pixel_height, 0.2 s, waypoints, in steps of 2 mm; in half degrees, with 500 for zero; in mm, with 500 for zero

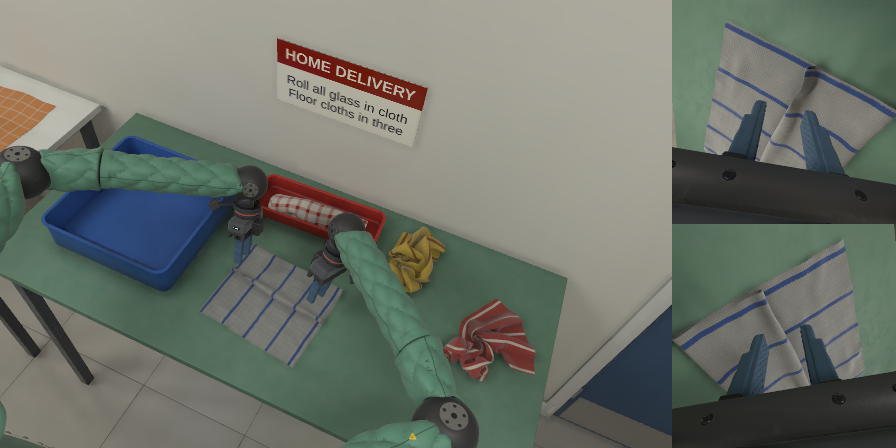R 46 1196 732, -28 92 -28, -60 -40 -70, 33. L -152 1195 844, -10 92 -39, 32 40 86, 35. Camera 2140, 6 78 63, 100 -8 0

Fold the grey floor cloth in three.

R314295475509514498503 L238255475506486494500
